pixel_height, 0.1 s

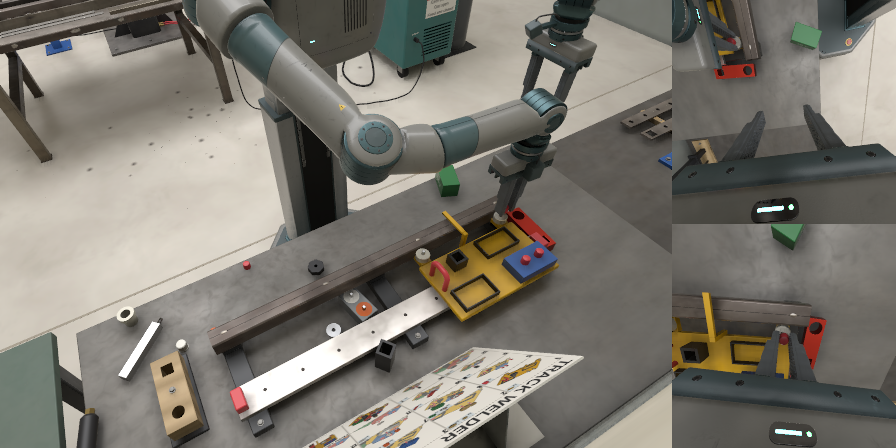R 360 733 671, 0 100 0, 91 0 41, 17. L 443 577 844, 0 100 0, -48 0 88, 69. Base. Camera 835, -4 76 65, 100 5 0

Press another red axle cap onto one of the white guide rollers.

R504206102500500500483 L538104258500500500500 B500500500
